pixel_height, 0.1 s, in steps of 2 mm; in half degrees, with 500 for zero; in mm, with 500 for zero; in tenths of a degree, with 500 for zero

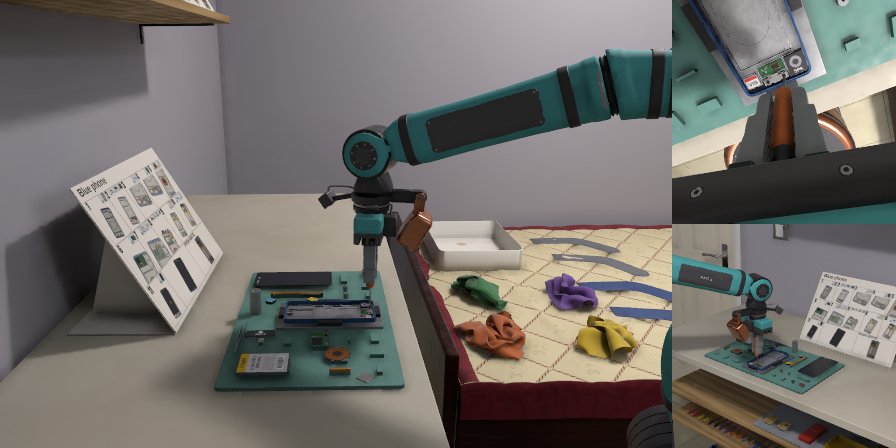R 59 386 978, -1 100 0, 18 0 98, 15. Base. Camera 1274, 0 29 96, 100 1 0

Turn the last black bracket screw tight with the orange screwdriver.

R370271445500455499486 B500500500
